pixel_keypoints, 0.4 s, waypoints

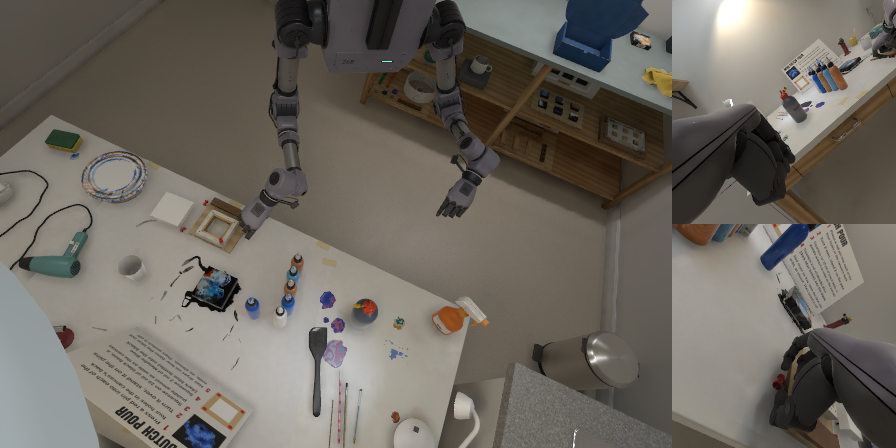R -296 13 1260, -46 33 82, -44 72 -54, 16, tips 15 25 108, 23 68 110, 5 43 74, -11 40 66, -27 37 59. L 352 -34 1221, -35 68 64, 47 -47 75, 0, tips 21 -44 80, 20 -47 124, 5 -44 74, -11 -40 66, -27 -38 60. Base. Camera 1914, 14 -45 -88

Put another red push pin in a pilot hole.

R425488507418499509411513504t500500500i500500500m500500500r500500500l500500499 L623444500t500500500i500499501m500500500r500500500l500500500 B500500500
